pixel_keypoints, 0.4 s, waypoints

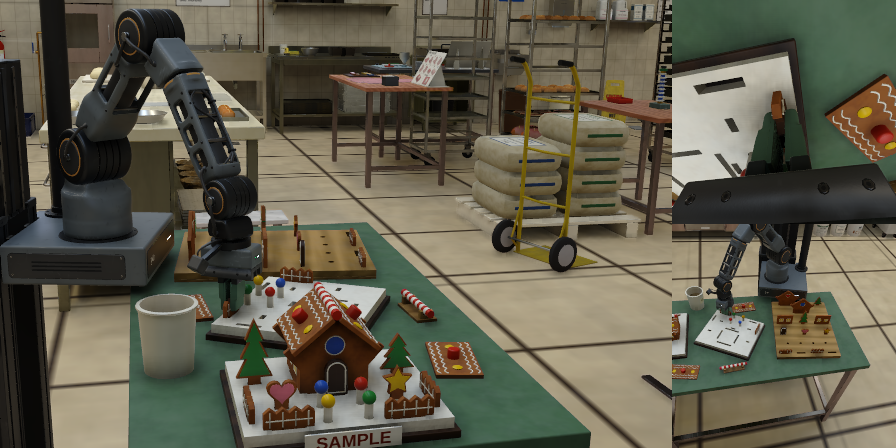R -184 137 1518, -1 97 24, -96 -8 27, 7. Base. Camera 559, 1 -97 -25

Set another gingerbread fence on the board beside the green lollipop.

R395519501406618500386614502 B500500500
